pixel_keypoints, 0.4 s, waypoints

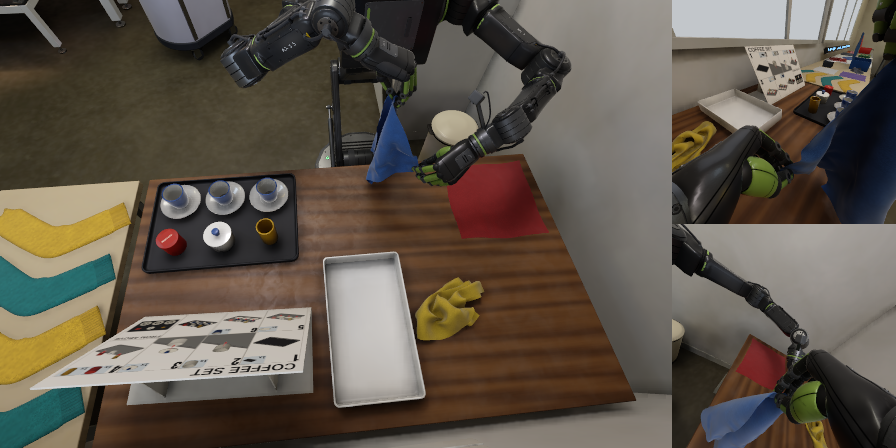R 133 -287 677, 18 45 87, 98 -1 -19, 0, tips 16 43 123, 21 55 126, 4 52 124, -12 49 122, -28 51 109. L 216 -145 794, -55 3 83, 54 -75 39, 0, tips 15 -43 123, 22 -54 126, 4 -50 124, -13 -47 122, -28 -49 110. Base. Camera 802, 1 -44 -90

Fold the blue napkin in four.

R558232508552310509564308508t501515494i499488495m501497499r500500500l500500500 L631395453594414467590422467t502484492i498510495m500504499r500500500l500500500 B500500500
